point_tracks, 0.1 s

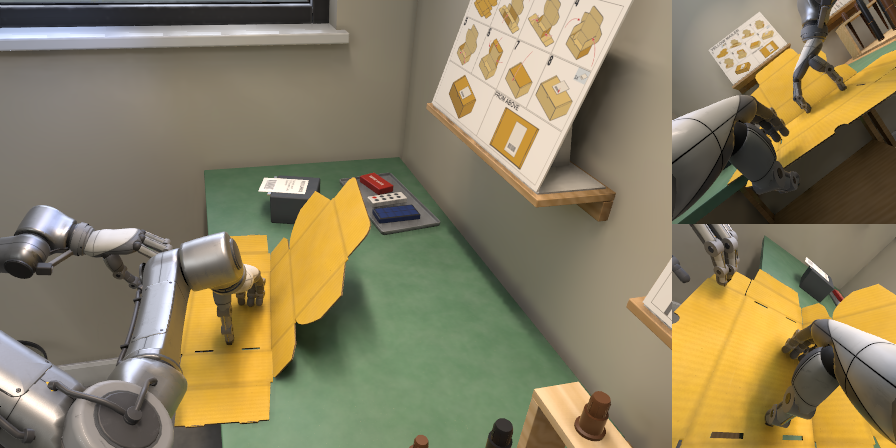R -185 173 1030, -3 86 52, 19 -50 84, 88, tips 10 -1 134, 25 104 135, 6 103 135, -11 105 131. L -362 111 1118, 55 71 45, -83 49 26, 56, tips 13 -14 134, 25 -87 135, 6 -87 135, -12 -88 131. Base. Camera 1495, 3 -86 -51
0: (230.7, 263.5, 0.968)
1: (224.8, 336.0, 0.984)
2: (244.8, 298.3, 1.075)
3: (0.010, -0.001, 0.134)
4: (0.025, 0.104, 0.135)
5: (0.006, 0.103, 0.135)
6: (-0.011, 0.105, 0.131)
10: (112.1, 236.4, 1.065)
11: (141.4, 286.5, 1.128)
12: (169.9, 269.0, 1.108)
13: (0.013, -0.014, 0.134)
14: (0.025, -0.087, 0.135)
15: (0.006, -0.087, 0.135)
16: (-0.012, -0.088, 0.131)
base: (0.000, 0.000, 0.000)

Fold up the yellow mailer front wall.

0: (230.8, 268.7, 0.970)
1: (224.3, 341.3, 0.986)
2: (244.7, 302.6, 1.079)
3: (0.010, -0.002, 0.134)
4: (0.024, 0.105, 0.135)
5: (0.007, 0.105, 0.136)
10: (125.5, 246.7, 1.063)
11: (153.7, 296.5, 1.126)
12: (182.6, 279.2, 1.107)
